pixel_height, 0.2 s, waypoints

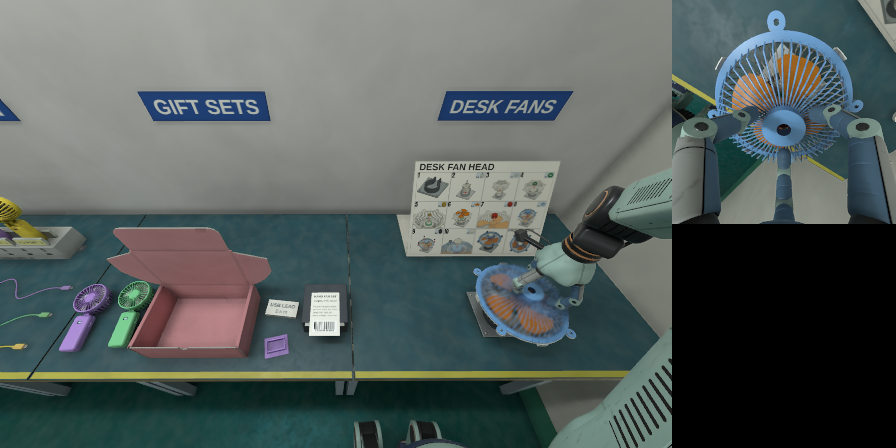R 466 535 278, 0 100 0, 99 0 15, 64, tips 0 -40 146, 35 20 146, -35 20 147. Base. Camera 708, 0 74 67, 100 0 0

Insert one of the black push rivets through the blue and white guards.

R533287177500500500501t500500500i500500500m500500500
